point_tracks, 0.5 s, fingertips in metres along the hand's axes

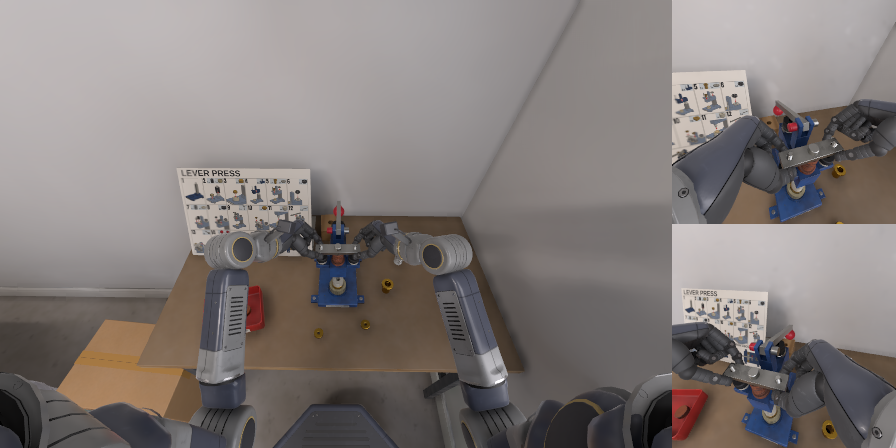R 53 64 643, -64 50 59, 2 -75 66, 9, tips 15 29 124, 17 64 125, 7 44 64, -10 41 57, -22 41 52. L -43 63 643, 64 51 57, -1 75 -66, 10, tips 15 -28 124, 15 -63 125, 6 -44 65, -9 -41 58, -21 -40 52. Base. Head 0 49. Camera 752, 0 -66 -75
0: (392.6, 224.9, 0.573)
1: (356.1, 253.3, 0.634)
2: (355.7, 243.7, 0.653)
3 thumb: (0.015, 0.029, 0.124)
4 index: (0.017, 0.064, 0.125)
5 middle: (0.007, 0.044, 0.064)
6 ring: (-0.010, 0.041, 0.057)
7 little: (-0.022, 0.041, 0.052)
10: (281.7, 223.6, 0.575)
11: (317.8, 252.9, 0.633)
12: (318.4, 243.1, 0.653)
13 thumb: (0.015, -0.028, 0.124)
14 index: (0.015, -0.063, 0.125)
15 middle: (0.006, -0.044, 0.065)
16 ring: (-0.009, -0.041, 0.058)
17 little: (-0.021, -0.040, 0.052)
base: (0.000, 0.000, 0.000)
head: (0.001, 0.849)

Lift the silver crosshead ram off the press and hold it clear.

0: (393.3, 222.4, 0.567)
1: (356.3, 249.7, 0.631)
2: (356.0, 243.2, 0.644)
3 thumb: (0.020, 0.058, 0.112)
4 index: (0.020, 0.037, 0.113)
5 middle: (0.006, 0.045, 0.062)
6 ring: (-0.010, 0.044, 0.056)
7 little: (-0.021, 0.041, 0.051)
10: (281.0, 220.7, 0.568)
11: (317.6, 248.9, 0.629)
12: (318.1, 242.4, 0.643)
13 thumb: (0.019, -0.060, 0.112)
14 index: (0.021, -0.033, 0.112)
15 middle: (0.006, -0.045, 0.062)
16 ring: (-0.010, -0.042, 0.057)
17 little: (-0.021, -0.042, 0.051)
